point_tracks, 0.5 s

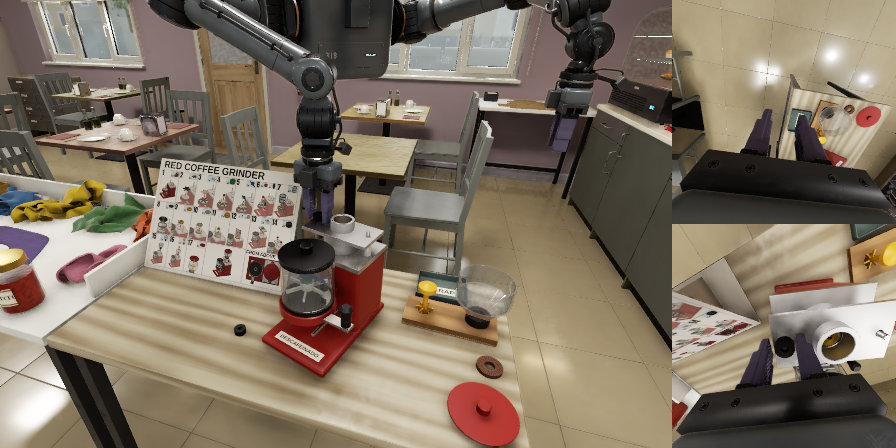R -39 -22 798, -1 89 47, 86 24 -45, 34. L 509 -185 818, -1 88 47, -30 45 -84, 34. Base. Camera 1344, 1 -88 -47
0: (316.7, 161.4, 0.742)
1: (307.7, 210.3, 0.810)
2: (327.9, 215.8, 0.786)
10: (573.5, 87.1, 0.761)
11: (559.4, 145.6, 0.795)
12: (554.0, 139.6, 0.840)
base: (0.000, 0.000, 0.000)

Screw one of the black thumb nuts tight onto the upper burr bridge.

0: (317.4, 161.2, 0.741)
1: (310.7, 211.3, 0.804)
2: (325.2, 214.4, 0.791)
10: (573.4, 86.9, 0.761)
11: (559.4, 145.5, 0.794)
12: (554.0, 139.5, 0.840)
